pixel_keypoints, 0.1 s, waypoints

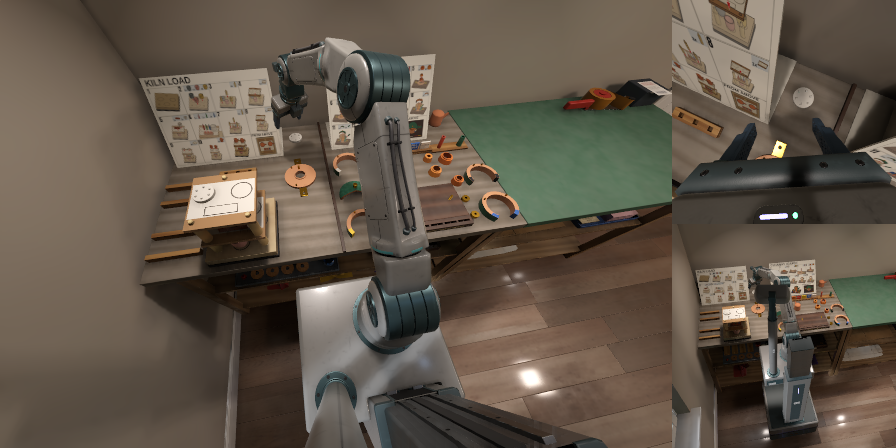R -174 -378 814, -27 17 95, 79 -53 32, 80. Base. Camera 1493, 0 -52 -86

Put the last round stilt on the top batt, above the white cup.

R466316602450353589472338587 B500500500
